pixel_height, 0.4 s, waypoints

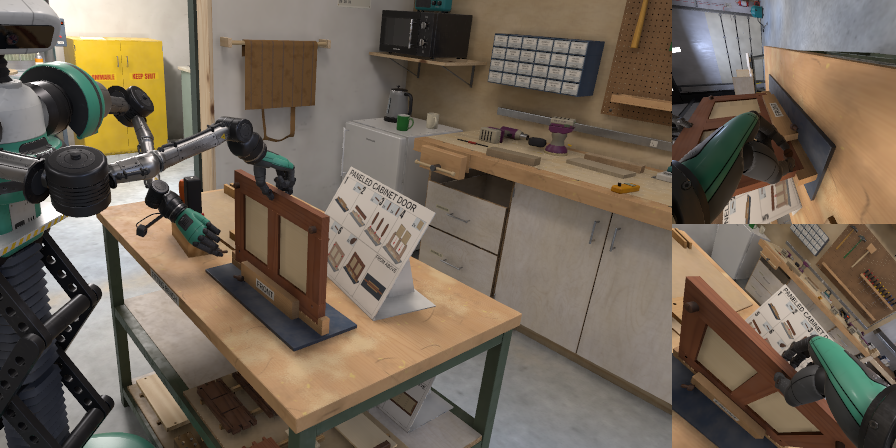R -123 420 1225, 10 99 10, 65 -14 75, 12, tips 21 44 119, 23 73 125, 3 69 124, -10 40 66, -21 39 60. L -287 629 1353, 67 67 32, -43 0 90, 4, tips 15 -33 124, 16 -59 125, 7 -44 66, -10 -41 59, -21 -41 54. Base. Camera 700, 2 37 93, 100 -6 0

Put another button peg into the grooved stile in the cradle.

R273196281500500500488t501527483i499477493m502482492r500500500l500500499 L216232101487449517496t501493498i501506498m500500500r500500500l500500500 B500500500
